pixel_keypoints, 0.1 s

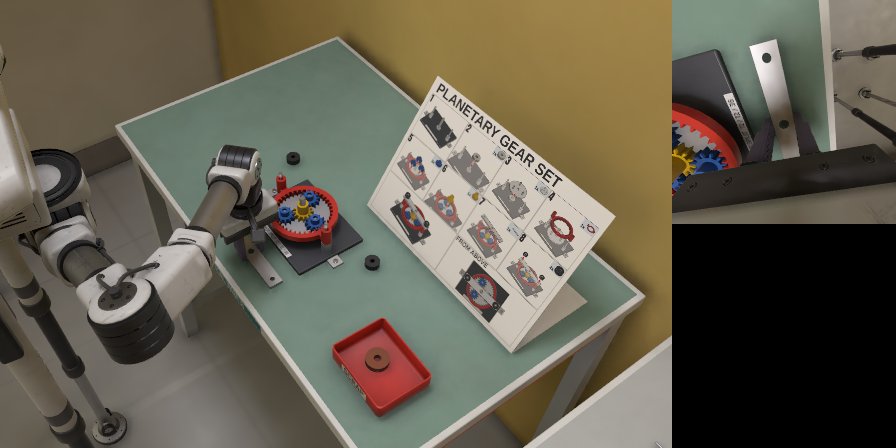R -164 49 1357, 0 66 75, -82 43 -37, 28. Base. Camera 1932, 0 -65 -76

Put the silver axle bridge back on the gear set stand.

R408461488419521485410529493
